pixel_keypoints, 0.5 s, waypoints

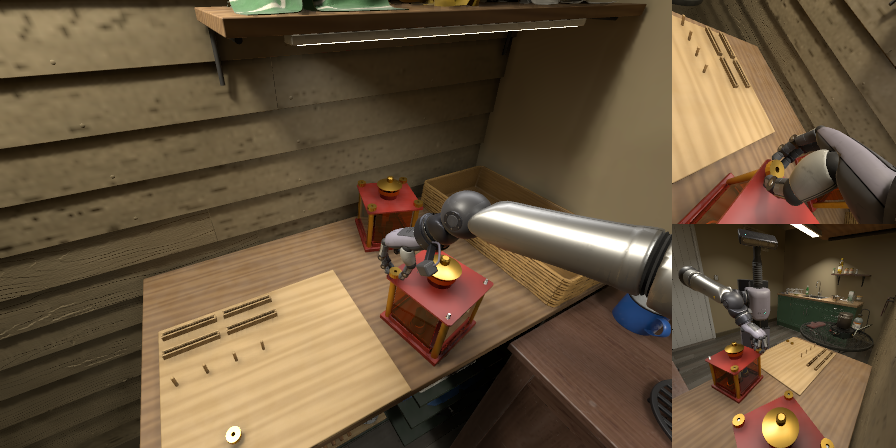R 116 92 595, 2 80 60, -69 -43 59, 16, tips 13 23 104, 20 52 105, 5 53 105, -8 35 48. Base. Camera 594, 0 -79 -61

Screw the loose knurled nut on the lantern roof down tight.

R567496498557574504558563496t500512497i500496499m500493497r500501499 B500500500
